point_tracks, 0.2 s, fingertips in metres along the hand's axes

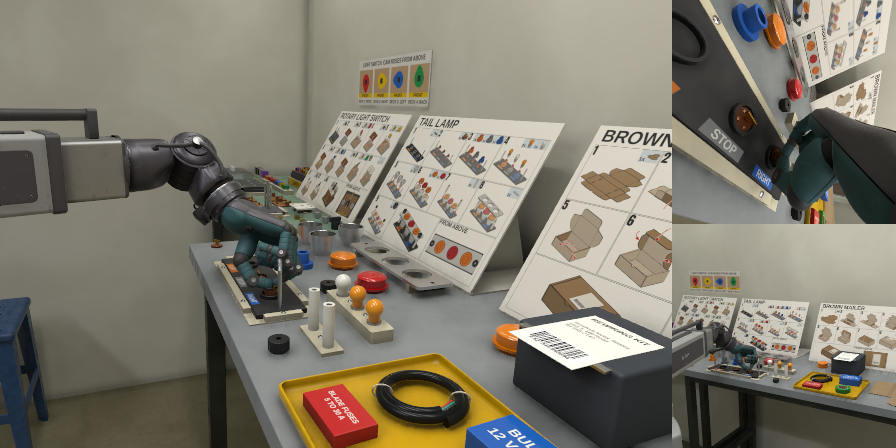R -88 97 719, 12 94 -33, 97 -4 25, 0, tips 18 39 104, 21 52 102, 7 33 71, -8 29 65, -17 31 58. Base. Camera 282, 3 -97 -23
0: (266.9, 212.8, 0.759)
1: (266.4, 291.4, 0.717)
2: (280.4, 290.4, 0.722)
3 thumb: (0.018, 0.039, 0.104)
4 index: (0.021, 0.052, 0.102)
5 middle: (0.007, 0.033, 0.071)
6 ring: (-0.008, 0.029, 0.065)
7 little: (-0.017, 0.031, 0.058)
base: (0.000, 0.000, 0.000)

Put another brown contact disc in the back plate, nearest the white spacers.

0: (266.5, 215.2, 0.759)
1: (266.1, 293.9, 0.717)
2: (280.1, 292.9, 0.722)
3 thumb: (0.019, 0.044, 0.101)
4 index: (0.021, 0.049, 0.100)
5 middle: (0.007, 0.032, 0.071)
7 little: (-0.016, 0.031, 0.058)
